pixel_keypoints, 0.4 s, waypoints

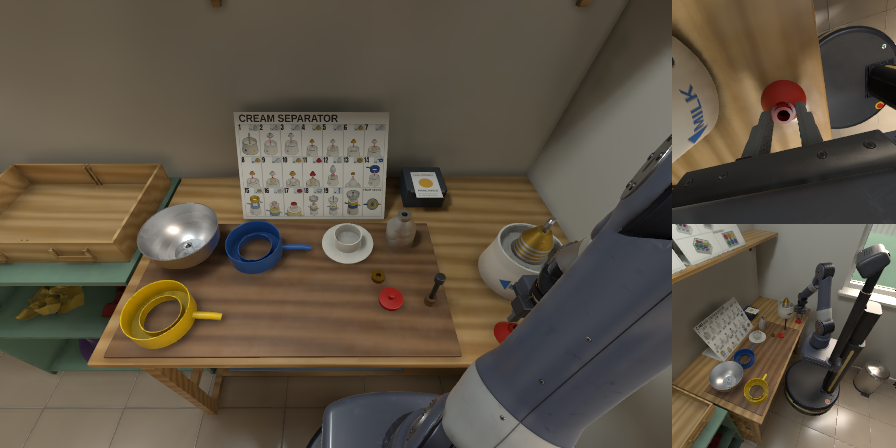R 388 220 657, -1 67 74, 2 74 -67, 31. Base. Head 0 48. Camera 680, 0 -67 -74

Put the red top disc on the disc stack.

R707611500677640492684664508 E500500
